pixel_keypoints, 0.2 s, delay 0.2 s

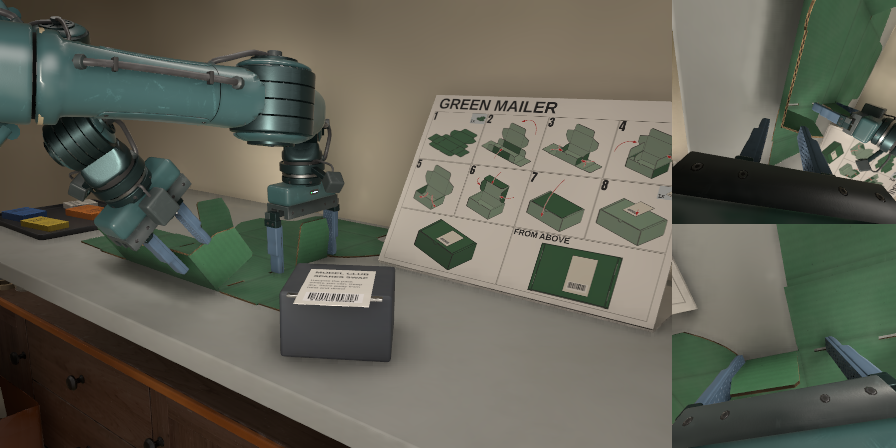R -50 50 1015, 1 96 27, -66 21 -72, 110. L -194 35 840, 44 64 63, 51 -76 41, 40. Base. Camera 1159, 0 -97 -23

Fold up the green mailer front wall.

R465440501493536499439564502 L305450514373515512349563515 B500500500
